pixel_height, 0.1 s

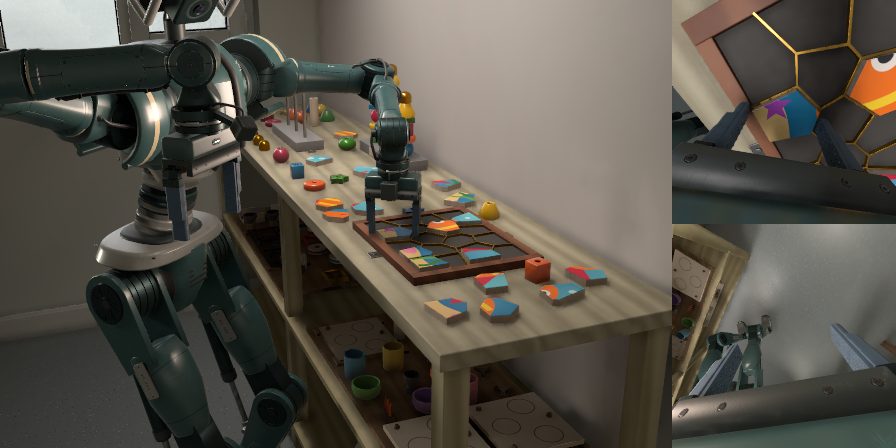R -184 337 998, 0 100 0, -44 0 -90, 110. L 105 564 1555, 0 100 0, 95 0 -30, 83. Base. Camera 597, -1 33 94, 100 3 0

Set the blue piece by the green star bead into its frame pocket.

L393226037 B500500500
